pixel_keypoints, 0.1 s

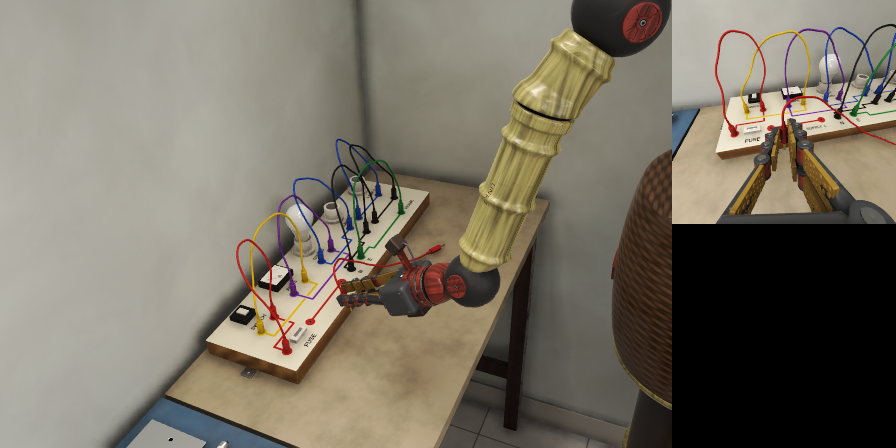R 26 131 1194, -64 17 75, 61 -49 63, 12. Base. Camera 878, -9 -83 -55

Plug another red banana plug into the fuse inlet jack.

R559615524500618508505609503 B500500500
